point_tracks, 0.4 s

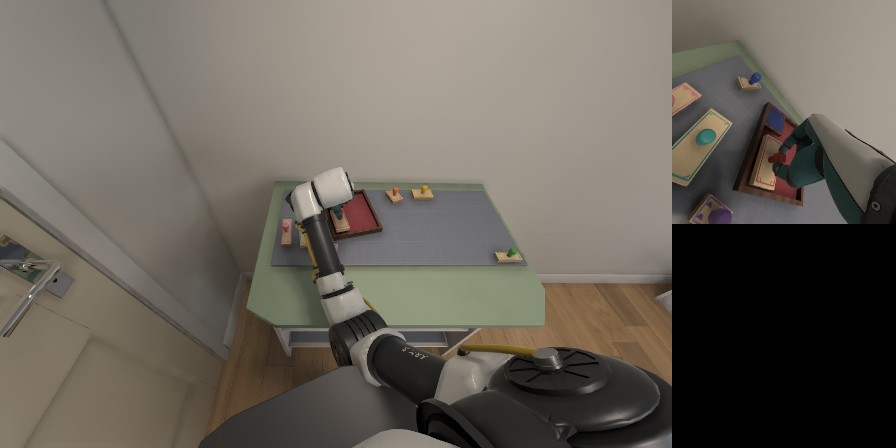R 10 -37 751, 19 61 77, -7 -77 63, 5, tips 15 32 124, 15 61 126, 7 45 63, -10 42 57, -22 42 52. Base. Camera 622, 2 -65 -76
0: (330.2, 181.0, 0.658)
1: (338.7, 213.9, 0.742)
2: (338.0, 207.5, 0.759)
3: (0.015, 0.032, 0.124)
4: (0.015, 0.061, 0.126)
5: (0.007, 0.045, 0.063)
6: (-0.010, 0.042, 0.057)
7: (-0.022, 0.042, 0.052)
base: (0.000, 0.000, 0.000)

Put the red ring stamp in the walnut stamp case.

0: (329.5, 184.4, 0.664)
1: (338.0, 215.9, 0.750)
2: (337.4, 210.9, 0.763)
3: (0.015, 0.041, 0.122)
4: (0.017, 0.053, 0.124)
6: (-0.011, 0.042, 0.057)
7: (-0.021, 0.042, 0.052)
